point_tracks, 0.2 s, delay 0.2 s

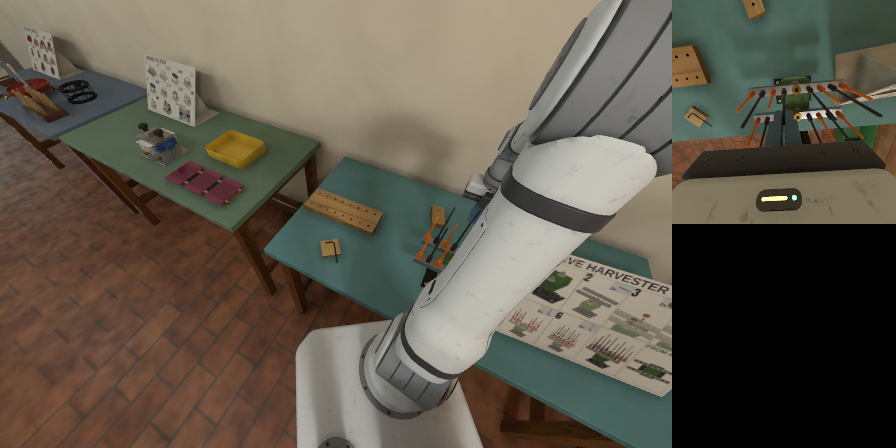R 371 -16 656, 1 61 79, 87 39 -31, 3. Base. Camera 808, 0 -62 -79
0: (496.0, 183.8, 0.562)
1: (468.6, 215.3, 0.660)
2: (477.8, 218.6, 0.653)
base: (0.000, 0.000, 0.000)

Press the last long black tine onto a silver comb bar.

0: (494.5, 186.1, 0.567)
1: (468.1, 217.2, 0.665)
2: (476.0, 220.1, 0.658)
